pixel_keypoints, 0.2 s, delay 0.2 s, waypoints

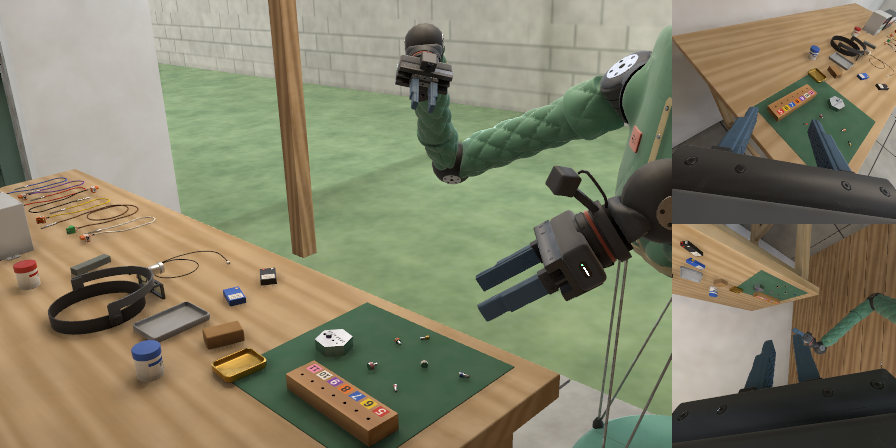R 174 -239 1424, -9 74 -66, 98 19 8, 24. L 174 78 808, -81 49 32, 15 -36 92, 64. Camera 568, -7 -93 -36

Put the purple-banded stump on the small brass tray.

R575281480563338484582350490 L667499582590571573596620581
